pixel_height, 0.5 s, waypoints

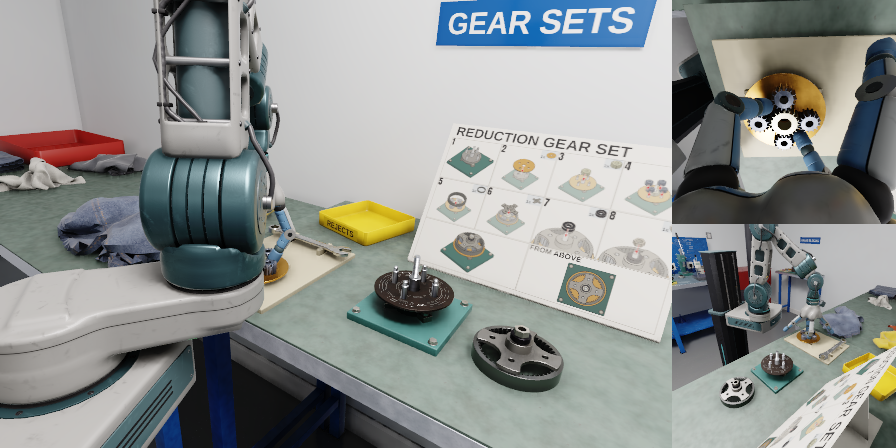R -136 330 685, 0 100 0, 99 0 14, 47, tips 0 -33 157, 120 0 142, 0 33 158, -122 0 140. Base. Camera 371, 1 36 93, 100 -4 0

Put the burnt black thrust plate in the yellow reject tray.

R253232086500500500501t500500500i504500497m500500500r498500498 B500500500
